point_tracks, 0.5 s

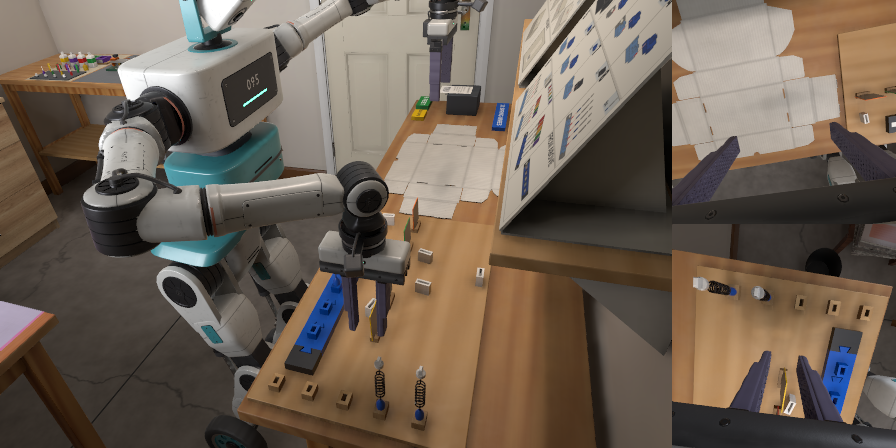R 53 165 792, 7 82 57, -94 -13 31, 37. L 265 -349 1214, 8 82 56, -37 55 -75, 128. Base. Camera 700, -8 -82 -56
0: (364.1, 267.0, 0.723)
1: (383.6, 326.0, 0.783)
2: (350.6, 319.3, 0.800)
10: (441.6, 36.1, 1.147)
11: (433.3, 95.6, 1.158)
12: (445.1, 76.2, 1.270)
base: (0.000, 0.000, 0.000)

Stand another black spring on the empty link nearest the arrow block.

0: (380.5, 316.0, 0.682)
1: (400.4, 374.9, 0.740)
2: (365.2, 366.8, 0.758)
10: (441.7, 36.0, 1.146)
11: (433.5, 95.5, 1.158)
12: (445.2, 76.1, 1.269)
